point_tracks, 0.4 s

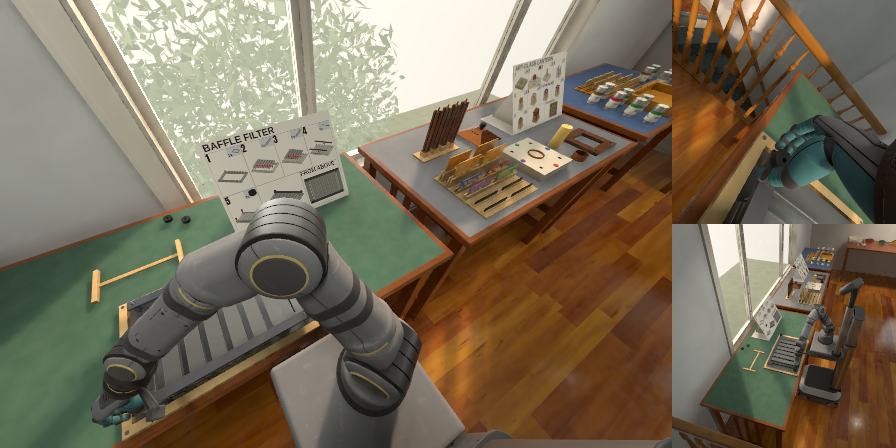R -387 357 487, 1 64 77, -90 33 -27, 32, tips 21 16 105, 20 60 106, 5 60 106. Base. Camera 650, 0 -65 -76
0: (89.0, 400.3, 0.395)
1: (150.6, 399.6, 0.494)
2: (120.8, 413.8, 0.480)
3: (0.021, 0.016, 0.105)
4: (0.020, 0.060, 0.106)
5: (0.005, 0.060, 0.106)
base: (0.000, 0.000, 0.000)

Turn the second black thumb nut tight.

0: (87.4, 398.1, 0.395)
1: (142.5, 400.4, 0.492)
2: (125.8, 409.6, 0.482)
3: (0.012, 0.025, 0.105)
4: (0.020, 0.056, 0.106)
5: (0.005, 0.059, 0.105)
base: (0.000, 0.000, -0.001)
